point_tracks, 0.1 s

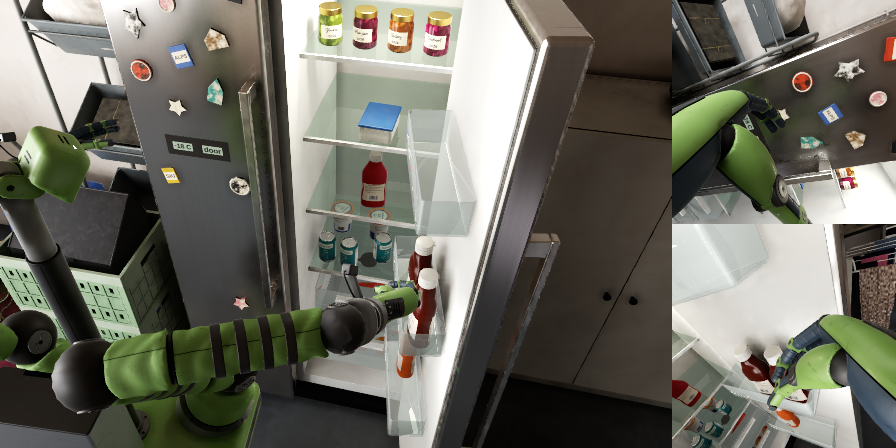R 99 130 1065, -7 -5 100, 100 -5 6, 13, tips 15 25 147, 23 54 144, 6 53 144. L -505 -201 1207, 94 -30 19, 30 42 -86, 118, tips 15 27 141, 23 -110 144, 6 -110 144. Camera 2161, 1 -75 -66
0: (396.3, 300.5, 0.946)
1: (376.9, 289.0, 1.064)
2: (393.7, 288.1, 1.066)
3: (0.015, 0.025, 0.147)
4: (0.023, 0.054, 0.144)
5: (0.006, 0.053, 0.144)
10: (54.3, 147.7, 1.185)
11: (107.8, 142.3, 1.148)
12: (111.2, 125.1, 1.266)
13: (0.015, 0.027, 0.141)
14: (0.023, -0.110, 0.144)
15: (0.006, -0.110, 0.144)

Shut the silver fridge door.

0: (416.8, 326.4, 0.892)
1: (399.0, 309.8, 1.012)
2: (412.2, 309.2, 1.012)
3: (0.015, 0.030, 0.147)
4: (0.023, 0.049, 0.144)
5: (0.006, 0.048, 0.144)
10: (54.2, 147.7, 1.185)
11: (107.8, 142.3, 1.148)
12: (111.2, 125.1, 1.267)
